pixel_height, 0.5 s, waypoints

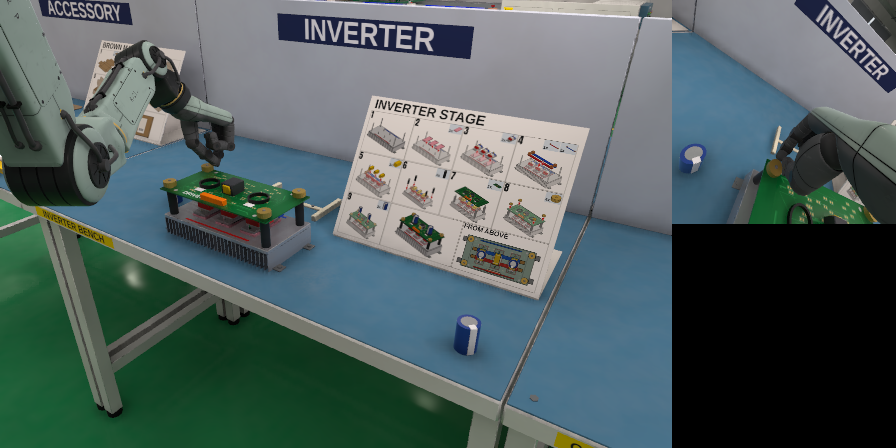R -271 392 1038, 3 100 3, 66 -5 75, 0, tips 14 59 138, 25 70 149, 8 53 80, -13 49 73. Base. Camera 517, 0 46 89, 100 0 0

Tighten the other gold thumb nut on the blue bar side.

R205155141500493501534t507460510i495517502m500499509r500499507 B500500501
